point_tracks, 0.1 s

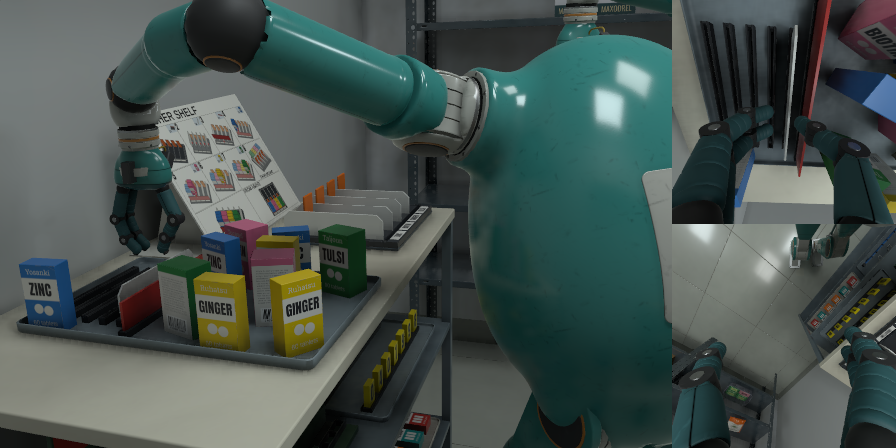R 461 -233 1344, 4 96 27, -94 14 -32, 126, tips 0 -75 146, 12 74 147, -12 74 147. L -283 29 1072, 4 96 26, 94 5 -33, 23, tips 0 20 145, 12 -19 147, -12 -19 146. Base. Camera 400, -4 -96 -27
0: (578.4, 36.8, 1.312)
1: (606.0, 98.4, 1.368)
2: (543.3, 104.4, 1.321)
3: (0.000, -0.075, 0.146)
4: (0.012, 0.074, 0.147)
5: (-0.012, 0.074, 0.147)
10: (141.1, 164.7, 1.040)
11: (162.0, 242.8, 1.065)
12: (138.1, 241.2, 1.079)
13: (0.000, 0.020, 0.145)
14: (0.012, -0.019, 0.147)
15: (-0.012, -0.019, 0.146)
base: (0.000, 0.000, 0.000)

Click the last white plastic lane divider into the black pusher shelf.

0: (578.1, 37.0, 1.312)
1: (605.8, 98.6, 1.368)
2: (543.1, 104.6, 1.321)
10: (141.9, 166.2, 1.042)
11: (162.2, 244.2, 1.066)
12: (139.1, 242.6, 1.080)
13: (0.000, 0.018, 0.145)
14: (0.012, -0.017, 0.147)
15: (-0.012, -0.017, 0.146)
